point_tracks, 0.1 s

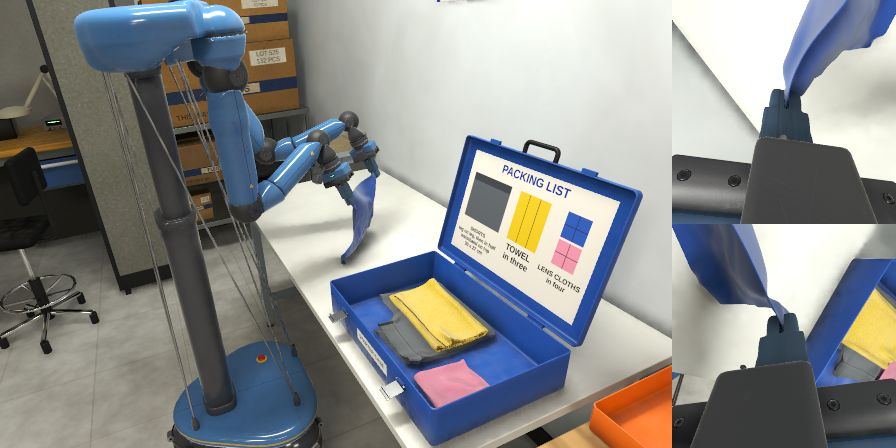R 48 -79 1543, 47 82 33, 80 -24 -54, 2. L 151 -191 1759, 47 82 33, -80 24 55, 2. Base. Camera 850, -7 -90 -43
0: (332.4, 168.4, 1.503)
1: (346.6, 200.2, 1.549)
2: (352.0, 198.4, 1.537)
10: (360.5, 145.2, 1.720)
11: (372.5, 173.7, 1.765)
12: (377.3, 171.9, 1.753)
base: (0.000, 0.000, 0.000)

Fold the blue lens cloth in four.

0: (335.5, 163.8, 1.492)
1: (350.3, 195.8, 1.537)
2: (355.3, 194.1, 1.526)
10: (363.6, 140.9, 1.708)
11: (375.5, 169.7, 1.753)
12: (380.8, 167.8, 1.740)
